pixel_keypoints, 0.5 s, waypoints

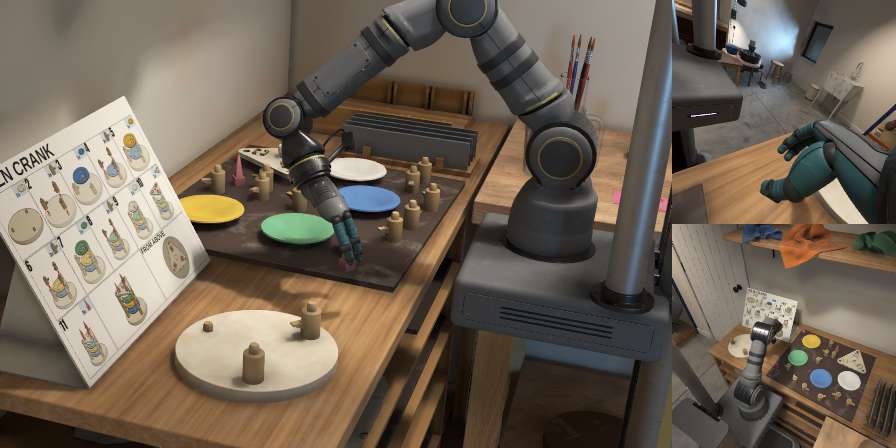R 22 37 1557, 31 84 44, 23 38 -90, 39, tips 13 13 105, 17 65 106, 3 65 105. Base. Camera 1589, 6 -92 -39

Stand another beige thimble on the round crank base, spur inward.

R534381611551464606562481613t500500500i500500500m500500500 B500500500
